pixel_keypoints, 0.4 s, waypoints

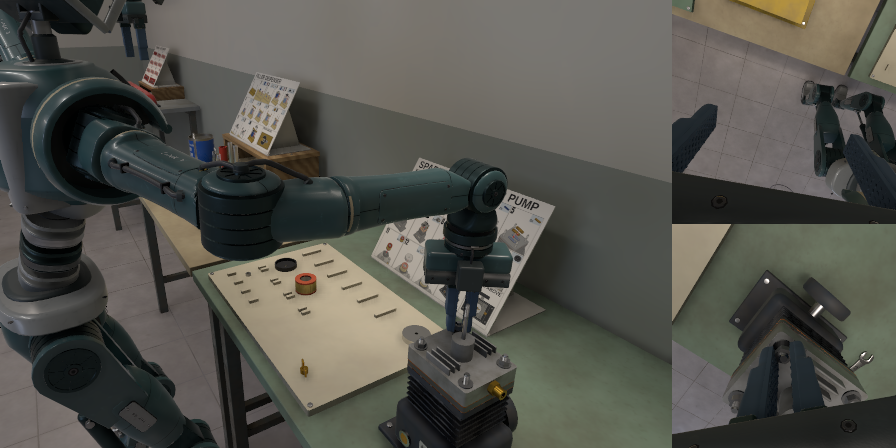R 179 142 695, 0 92 40, 99 4 -10, 12. L -516 -440 1236, 0 92 40, 60 32 -73, 110. Base. Camera 605, 0 -92 -40

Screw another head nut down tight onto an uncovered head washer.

R630532503615639510626648494 L293169500 B500500500
